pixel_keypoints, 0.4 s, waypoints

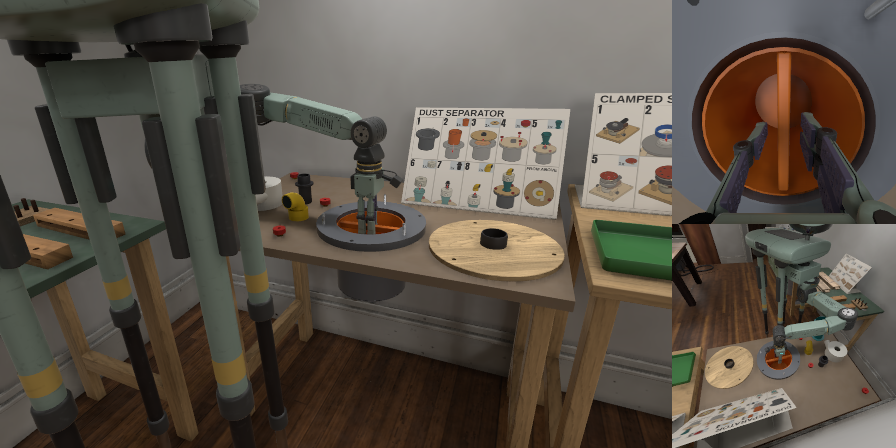R 91 1 1075, 5 92 39, -40 38 -83, 42. Base. Camera 437, -5 -92 -40

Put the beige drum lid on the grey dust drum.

R533410480533470484535483478
